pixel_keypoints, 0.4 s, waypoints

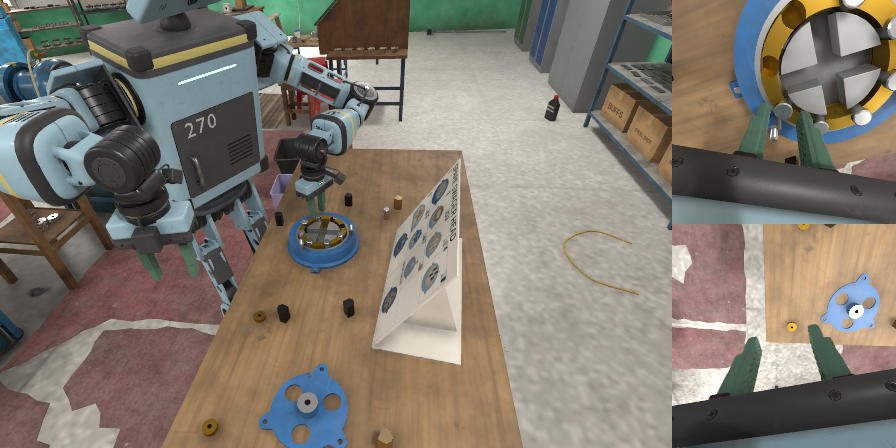R -269 77 626, 6 79 62, 99 -11 4, 51. L -56 -40 1133, 5 78 62, -63 51 -59, 29. Base. Camera 745, -6 -78 -62

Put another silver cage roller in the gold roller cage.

R313481500 L493395469491454471501444472 B500500500
